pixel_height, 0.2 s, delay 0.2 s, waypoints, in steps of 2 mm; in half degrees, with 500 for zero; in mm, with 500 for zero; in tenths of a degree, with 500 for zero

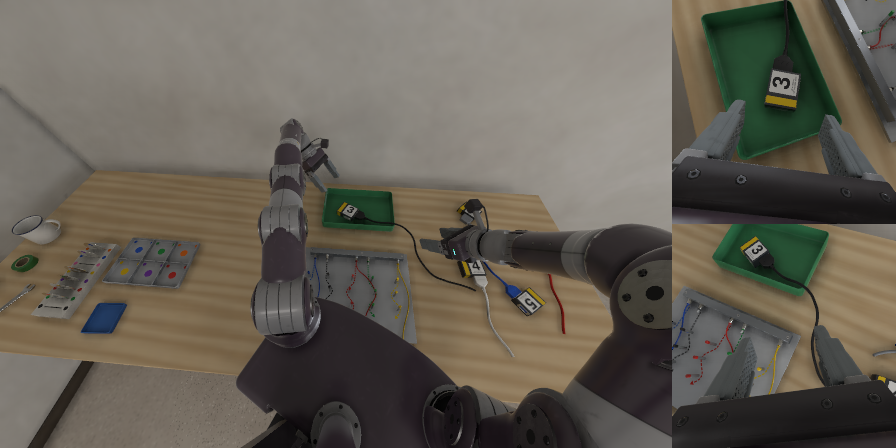R 275 531 327, -33 75 58, 87 1 49, 64. L -26 615 637, 57 75 -33, -53 2 -85, 81. Base. Camera 1560, 0 82 58, 100 0 0

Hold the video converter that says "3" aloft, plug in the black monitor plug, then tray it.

done
